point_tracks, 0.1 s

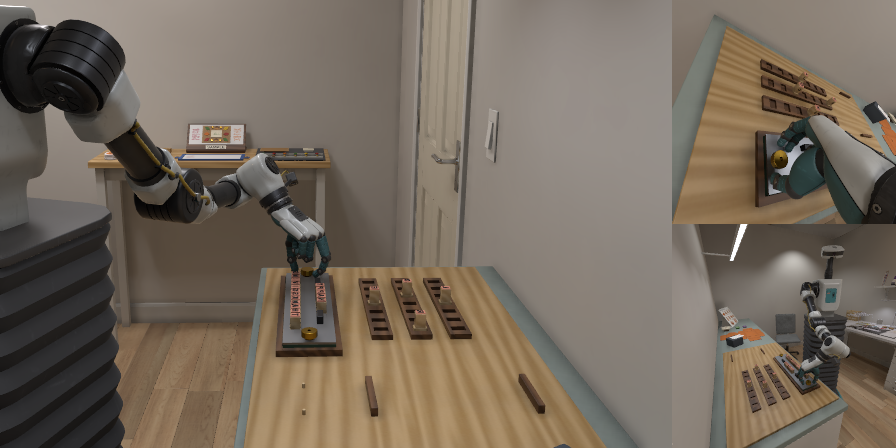R -62 94 1561, -1 97 26, 89 13 -44, 39, tips 13 20 124, 25 74 125, 6 73 125, -10 41 60, -22 40 54. Base. Camera 546, 1 -97 -26
0: (305.8, 212.4, 1.530)
1: (293.9, 265.1, 1.574)
2: (318.1, 269.4, 1.548)
3: (0.013, 0.020, 0.124)
4: (0.025, 0.074, 0.125)
5: (0.006, 0.073, 0.125)
6: (-0.010, 0.041, 0.060)
7: (-0.022, 0.040, 0.054)
base: (0.000, 0.000, 0.000)

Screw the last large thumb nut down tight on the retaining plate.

0: (305.8, 212.4, 1.531)
1: (293.7, 265.3, 1.574)
2: (318.1, 269.3, 1.550)
3: (0.014, 0.020, 0.124)
4: (0.024, 0.073, 0.125)
6: (-0.010, 0.041, 0.062)
7: (-0.021, 0.038, 0.057)
